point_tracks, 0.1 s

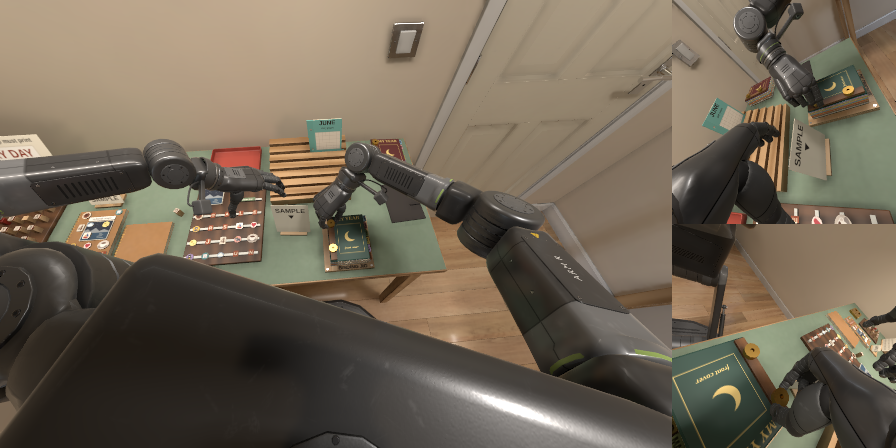R -15 -4 673, 0 47 88, -84 47 -26, 9, tips 16 31 124, 15 64 125, 7 45 64, -10 41 57, -22 41 51. L -207 -53 602, 0 47 88, -87 44 -24, 96, tips 15 23 117, 21 -117 118, 4 -118 119, -13 -118 115, -28 -115 94. Base. Head 17 62. Camera 669, 0 -47 -88
0: (329.4, 199.1, 0.568)
1: (334.1, 219.6, 0.677)
2: (326.1, 224.1, 0.670)
3: (0.016, 0.031, 0.124)
4: (0.015, 0.064, 0.125)
5: (0.007, 0.045, 0.064)
6: (-0.010, 0.041, 0.057)
7: (-0.022, 0.041, 0.051)
10: (241.6, 173.7, 0.496)
11: (237.0, 212.7, 0.588)
12: (277.9, 194.6, 0.616)
13: (0.015, 0.023, 0.117)
14: (0.021, -0.117, 0.118)
15: (0.004, -0.118, 0.119)
16: (-0.013, -0.118, 0.115)
17: (-0.028, -0.115, 0.094)
base: (0.000, 0.000, 0.000)
head: (0.295, 1.080)

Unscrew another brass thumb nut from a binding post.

0: (329.0, 198.8, 0.567)
1: (332.1, 219.3, 0.677)
2: (327.8, 223.8, 0.669)
3: (0.016, 0.033, 0.123)
4: (0.016, 0.062, 0.124)
5: (0.007, 0.045, 0.063)
6: (-0.010, 0.041, 0.056)
7: (-0.021, 0.041, 0.051)
10: (241.4, 173.7, 0.496)
11: (236.9, 212.6, 0.588)
12: (277.7, 194.5, 0.616)
14: (0.021, -0.117, 0.117)
15: (0.004, -0.118, 0.118)
